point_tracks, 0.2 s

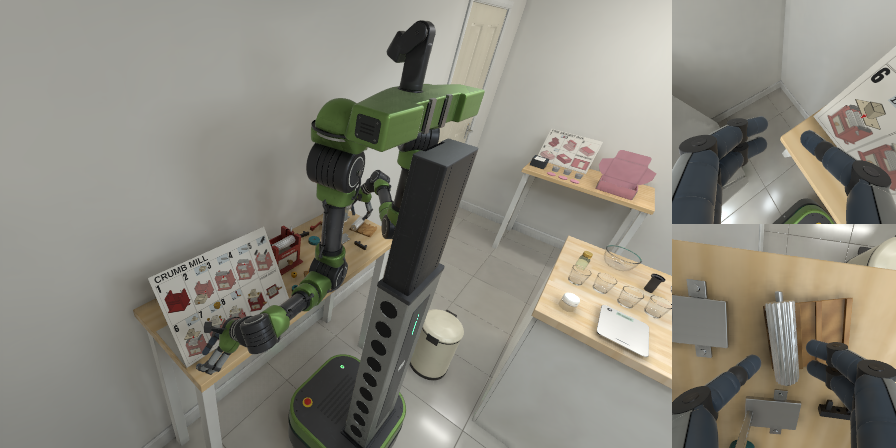R 122 -48 1794, -12 84 53, 88 33 -33, 45, tips 0 -32 146, 12 30 146, -12 30 147. L -359 370 952, -71 65 27, -19 -55 82, 32, tips 0 25 145, 12 -24 146, -12 -24 147. Base. Camera 981, 11 -84 -53
0: (362.1, 193.2, 1.730)
1: (352.9, 211.7, 1.805)
2: (364.2, 215.8, 1.783)
3: (0.000, -0.032, 0.146)
4: (0.012, 0.030, 0.146)
5: (-0.012, 0.030, 0.147)
10: (232.2, 332.9, 0.920)
11: (205.8, 349.6, 0.973)
12: (203.6, 366.0, 0.931)
13: (0.000, 0.025, 0.145)
14: (0.012, -0.024, 0.146)
15: (-0.012, -0.024, 0.147)
base: (0.000, 0.000, 0.000)

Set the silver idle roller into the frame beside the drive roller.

0: (362.1, 193.6, 1.731)
1: (352.9, 212.0, 1.806)
2: (364.2, 216.1, 1.784)
10: (232.2, 333.0, 0.920)
11: (205.7, 349.7, 0.973)
12: (203.5, 366.0, 0.931)
14: (0.012, -0.025, 0.146)
